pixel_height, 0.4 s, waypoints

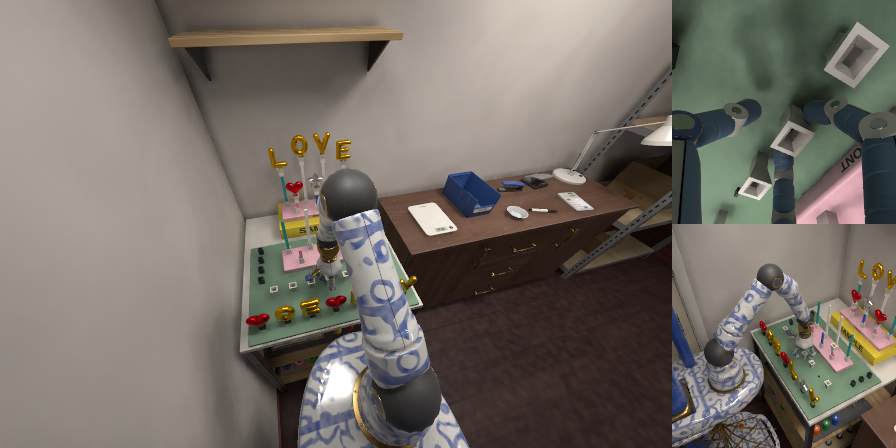R -25 771 460, 0 100 -1, -23 0 97, 39, tips 0 -29 145, 23 13 145, -23 13 145. Base. Head -14 45. Camera 814, 0 71 71, 100 0 0

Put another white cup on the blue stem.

R329281028500499500507t500498501i503503502m496503501 B500500500
